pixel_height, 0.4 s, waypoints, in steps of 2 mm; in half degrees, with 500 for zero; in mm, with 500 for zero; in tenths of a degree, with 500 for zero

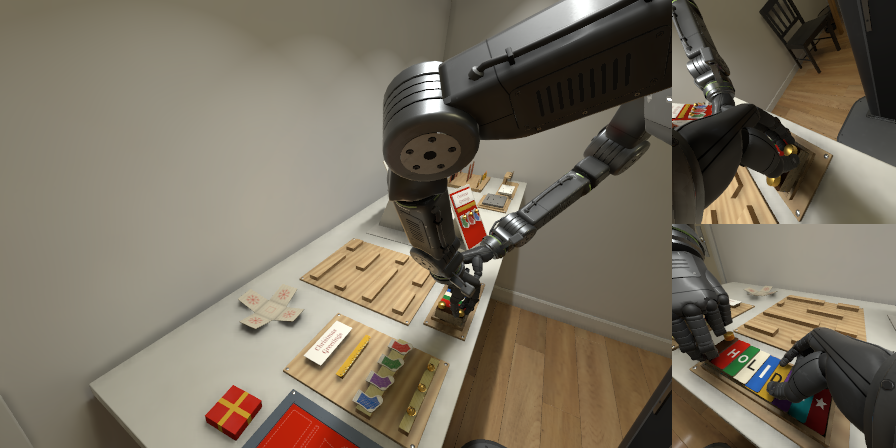R 323 461 644, -28 76 -58, -91 -2 41, 15, tips 14 20 105, 13 59 105, 5 36 62, -8 34 55, -17 33 50. L 281 448 538, 3 100 1, -86 3 -50, 12, tips 14 -25 104, 20 -50 105, 6 -50 105, -8 -35 48, -18 -35 43. Base. Camera 1296, 1 42 91, 100 -2 0

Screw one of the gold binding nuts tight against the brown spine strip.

R460287415501500500504t488496500i499500500m499500500r500500500l500500500 L460308425501380500504t500503500i500500500m500500500r500500504l500501503 B500500500
